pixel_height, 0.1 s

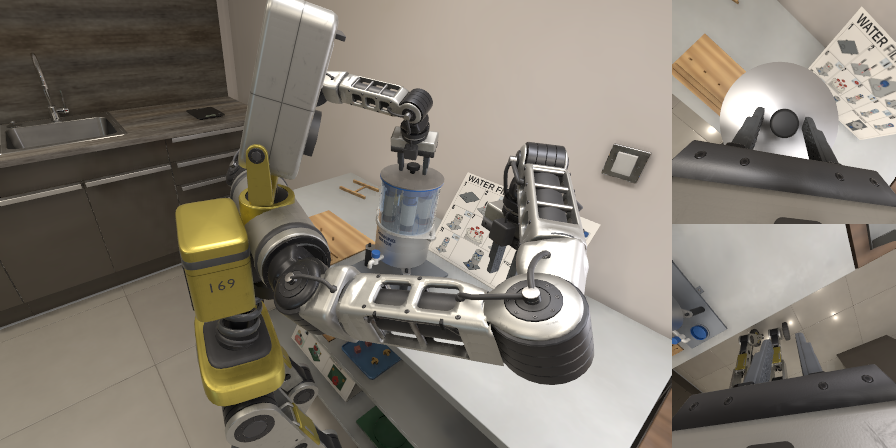R 311 414 517, 0 100 0, 39 0 -92, 32. L 223 394 944, 17 89 42, 93 0 -38, 54. Base. Camera 767, 1 53 85, 100 -3 0

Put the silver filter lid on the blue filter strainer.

R502272353 L413161388
